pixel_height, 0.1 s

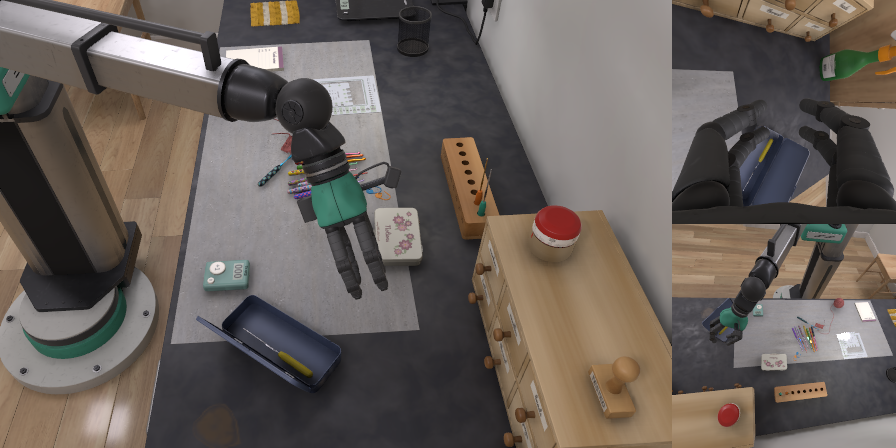R 27 633 484, 32 79 -52, -1 -55 -84, 36, tips 18 -26 147, 18 26 147, -18 26 147, -18 -26 147. Camera 801, -2 73 68, 100 3 0

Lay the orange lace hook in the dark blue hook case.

R393255179484476510501t500500500i500500500m500500500r500500500
